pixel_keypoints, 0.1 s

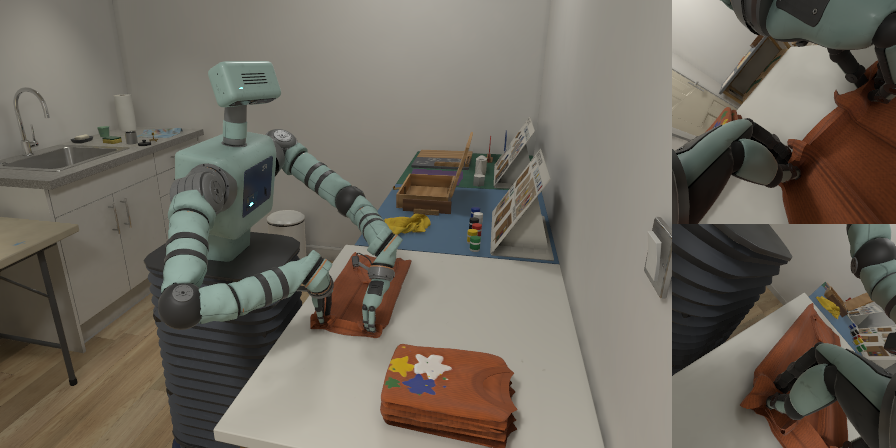R -32 233 1276, 2 94 35, 29 -34 89, 3, tips 12 25 105, 18 39 105, 5 42 106. L 86 249 1232, 3 94 35, 29 -34 89, 1, tips 13 -31 105, 18 -45 105, 5 -45 106. Base. Camera 690, -3 -94 -35

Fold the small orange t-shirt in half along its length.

R485564497486630499488625494t504532485i497482489m499489493 L535576496535639495534644500t503468484i499518490m500511494 B500500500
